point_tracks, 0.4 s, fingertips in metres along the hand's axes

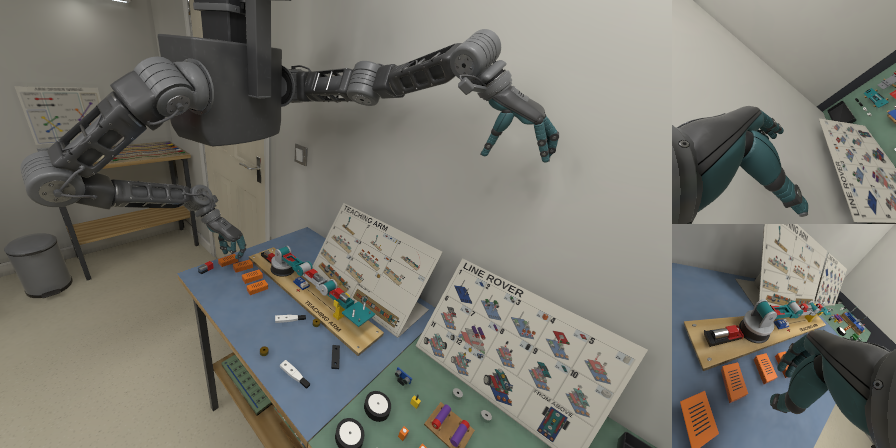R -368 101 1075, -11 87 48, 96 22 -18, 35, tips 15 21 124, 24 72 125, 6 72 125, -10 40 66. L 391 -154 664, 15 79 59, -85 -19 48, 96, tips 15 12 123, 21 -106 124, 4 -106 125, -13 -107 122. Base. Camera 1591, 10 -88 -47
0: (229.1, 222.0, 1.018)
1: (224.1, 249.8, 1.080)
2: (238.1, 253.4, 1.070)
3 thumb: (0.015, 0.021, 0.124)
4 index: (0.024, 0.072, 0.125)
5 middle: (0.006, 0.072, 0.125)
6 ring: (-0.010, 0.040, 0.066)
10: (525.6, 95.2, 0.593)
11: (484.8, 150.3, 0.692)
12: (545.3, 154.6, 0.636)
13 thumb: (0.015, 0.012, 0.123)
14 index: (0.021, -0.106, 0.124)
15 middle: (0.004, -0.106, 0.125)
16 ring: (-0.013, -0.107, 0.122)
base: (0.000, 0.000, 0.000)

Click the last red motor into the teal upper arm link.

0: (203.5, 220.8, 1.042)
1: (202.0, 246.9, 1.112)
2: (211.8, 252.8, 1.087)
3 thumb: (0.015, 0.021, 0.125)
6 ring: (-0.010, 0.040, 0.065)
10: (525.6, 95.4, 0.593)
11: (484.7, 150.5, 0.692)
12: (545.2, 154.8, 0.636)
